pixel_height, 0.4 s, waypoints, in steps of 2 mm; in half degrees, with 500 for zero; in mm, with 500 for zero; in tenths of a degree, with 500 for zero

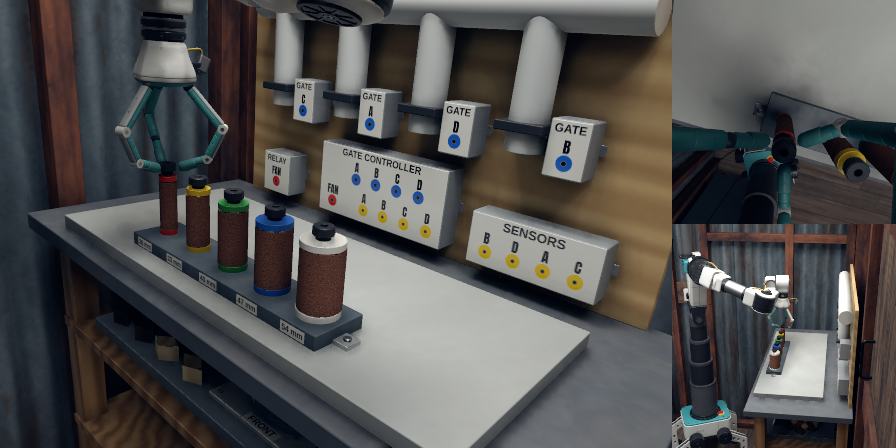R -237 221 781, -1 100 0, 57 1 -82, 33, tips 0 -23 167, 20 11 167, -19 11 167. Base. Camera 1196, 2 32 95, 100 -7 0

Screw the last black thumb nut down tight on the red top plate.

R167182487500500500491t500505500i496498500m504498500 B500500500
